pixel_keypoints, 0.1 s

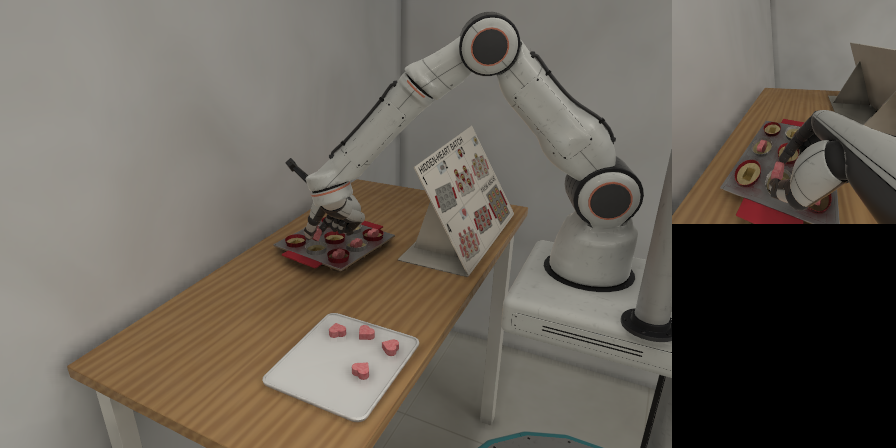R -46 14 1411, -40 61 68, 64 -35 69, 17, tips 21 37 177, 22 90 178, 10 62 97, -14 58 87, -31 57 78. Base. Camera 1558, -4 -91 -42

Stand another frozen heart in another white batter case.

R500469502479513506484509499t501505499i500496499m500500500r500500500l501500501 B500500500
